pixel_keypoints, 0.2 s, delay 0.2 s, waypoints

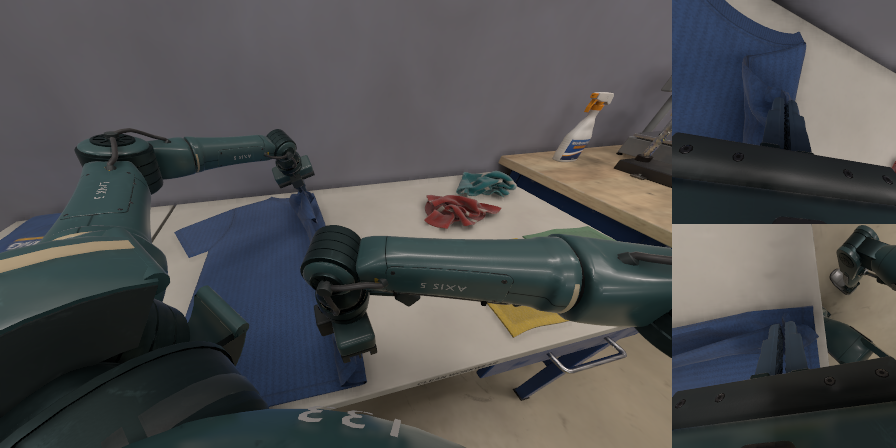R 33 199 381, 17 76 62, 22 59 -78, 5. L -114 -119 748, 11 35 93, 93 -38 4, 3. Base. Head 37 37. Camera 1286, 0 -80 -60

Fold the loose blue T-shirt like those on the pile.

R537602508530653508536679498 L477402497484434498481436498 B500500500 E496501
